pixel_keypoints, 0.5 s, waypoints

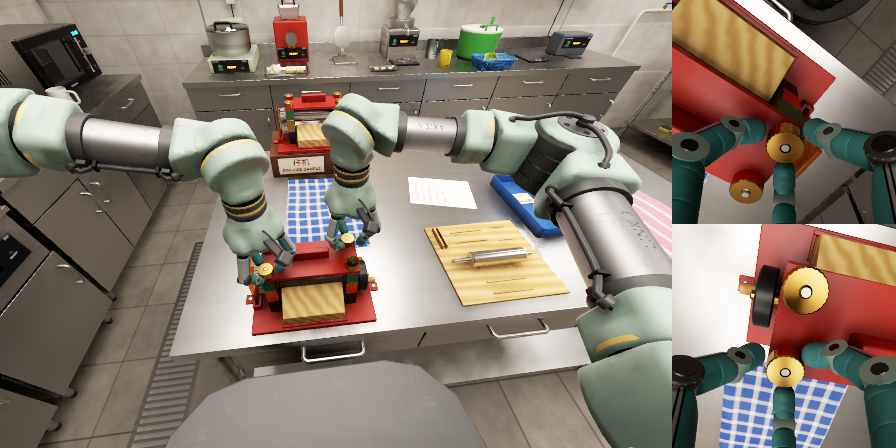R 26 28 561, 0 71 71, -98 -14 14, 33, tips 0 -25 147, 21 12 146, -21 12 146. L -133 84 505, 0 71 71, -31 67 -67, 33, tips 0 25 146, 21 -12 147, -21 -12 147. Base. Head -7 45. Camera 571, 0 -71 -71

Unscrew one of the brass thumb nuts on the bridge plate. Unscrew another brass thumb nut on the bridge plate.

R513451501522520502501517499t500503499i498500500m505497500 L415497500425575514433556486t500495500i496502499m504502500 B500500500
